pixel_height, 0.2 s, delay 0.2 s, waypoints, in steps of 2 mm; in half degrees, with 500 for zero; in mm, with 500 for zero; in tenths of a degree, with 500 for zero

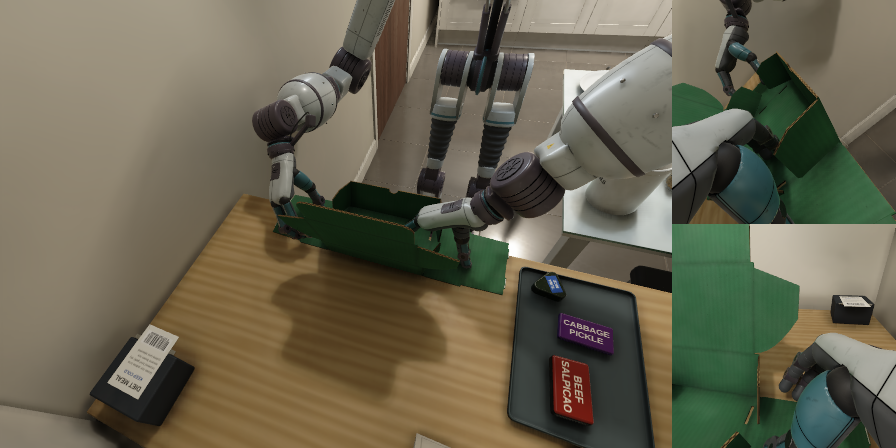R -136 616 491, 47 84 -29, -44 -7 -89, 60, tips 21 18 154, 30 98 155, 6 98 154. L 134 641 388, -11 97 -20, 94 3 -35, 119, tips 21 14 152, 30 -129 153, 6 -130 155. Base. Camera 1500, -10 79 60, 99 13 0

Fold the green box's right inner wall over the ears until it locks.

R318220430505505516501t500500500i500500500m500500500 L432256421501500500490t507482505i501518504m500500500 B500501500
